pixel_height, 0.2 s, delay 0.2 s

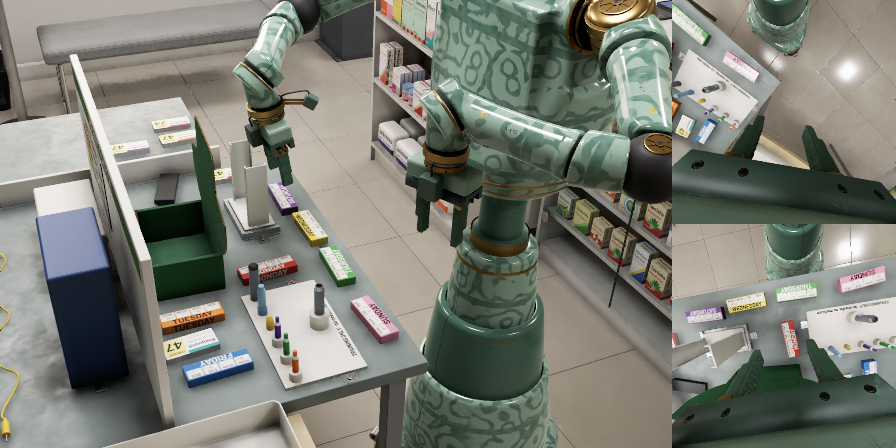R -104 787 1389, 15 99 8, 43 1 -90, 60. L 168 721 1082, 1 100 0, 75 -1 -66, 54. Base. Camera 1023, 0 55 84, 100 -1 0

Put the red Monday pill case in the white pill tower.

R280187196 L436251261
